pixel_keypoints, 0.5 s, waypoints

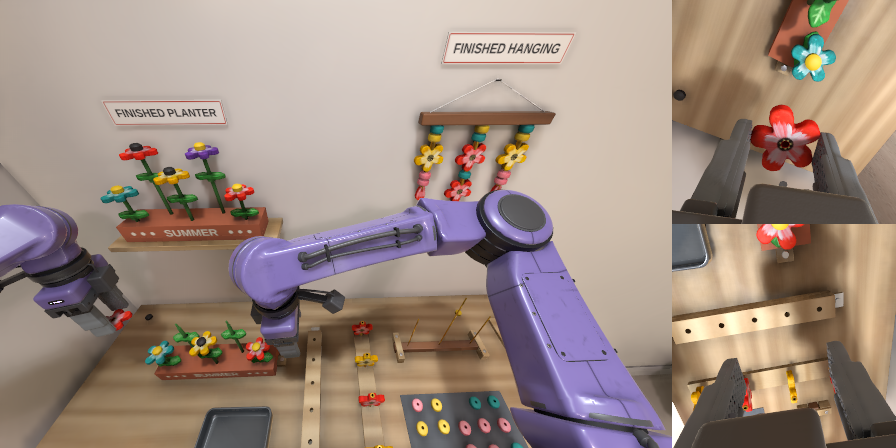R -84 209 435, 3 73 68, -9 -68 73, 63. L -448 184 446, 0 82 57, 30 54 -78, 48. Base. Camera 643, 0 -80 -60

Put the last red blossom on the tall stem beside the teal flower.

R535600550540687516525627523 L313577525335655540349616522 B500500500
